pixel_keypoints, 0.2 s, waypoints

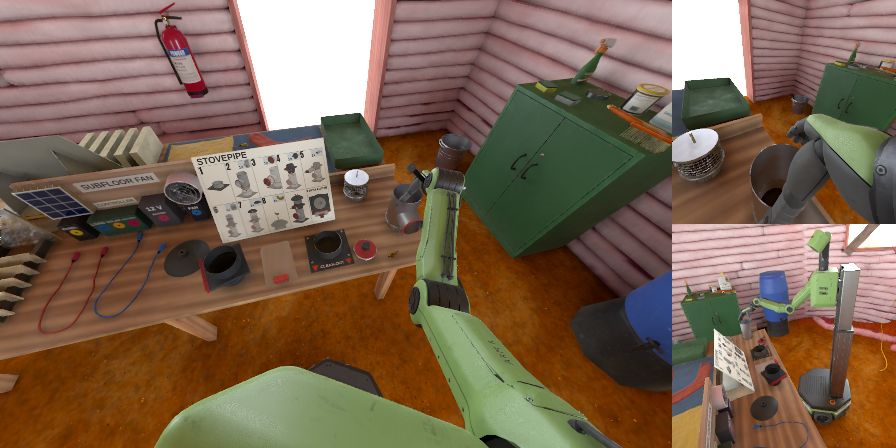R 244 -109 761, -36 33 87, 60 -63 49, 96, tips 15 -20 119, 21 114 120, 4 114 121, -13 115 117. Base. Head 17 52. Camera 709, 0 -61 -79

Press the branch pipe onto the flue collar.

R595428517562469515577441514t500500499i500500500m500500500r500500499 B500500500
